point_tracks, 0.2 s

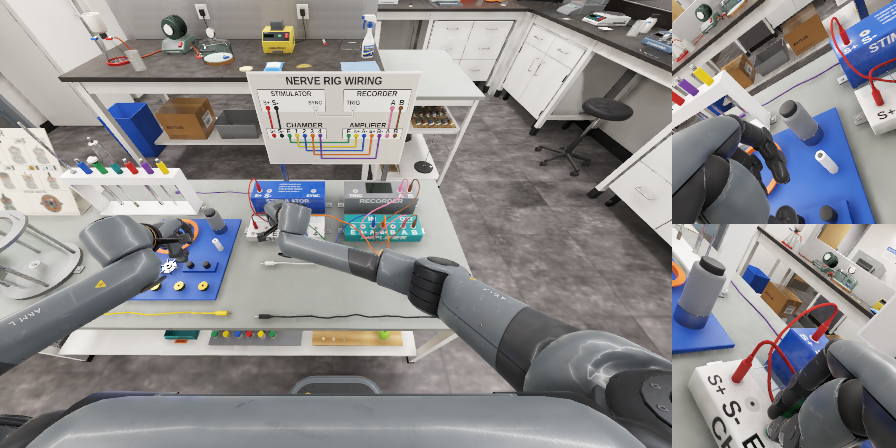R -202 3 771, -18 49 85, -49 -79 36, 0, tips 18 43 122, 24 58 127, 6 39 119, -14 43 56. L -390 67 611, 0 62 78, 33 74 -59, 9, tips 18 -28 108, 25 -64 109, 6 -44 75, -13 -40 67. Base. Head 0 52. Camera 665, 0 -62 -79
0: (272.3, 203.4, 0.669)
1: (275.3, 226.3, 0.767)
2: (272.9, 221.5, 0.774)
3: (0.018, 0.043, 0.122)
4: (0.024, 0.058, 0.127)
5: (0.006, 0.039, 0.119)
6: (-0.014, 0.043, 0.056)
10: (159.4, 219.3, 0.517)
11: (186.1, 252.9, 0.602)
12: (186.7, 243.9, 0.619)
13: (0.018, -0.028, 0.108)
14: (0.025, -0.064, 0.109)
15: (0.006, -0.044, 0.075)
16: (-0.013, -0.040, 0.067)
base: (0.000, 0.000, 0.000)
head: (0.000, 0.907)

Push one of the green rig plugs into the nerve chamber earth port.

0: (273.8, 206.4, 0.682)
1: (277.0, 229.0, 0.780)
2: (274.6, 224.3, 0.788)
3: (0.021, 0.069, 0.110)
4: (0.022, 0.035, 0.118)
5: (0.006, 0.035, 0.116)
6: (-0.013, 0.043, 0.056)
10: (159.9, 218.8, 0.520)
11: (186.4, 252.4, 0.605)
12: (187.0, 243.4, 0.622)
14: (0.026, -0.064, 0.109)
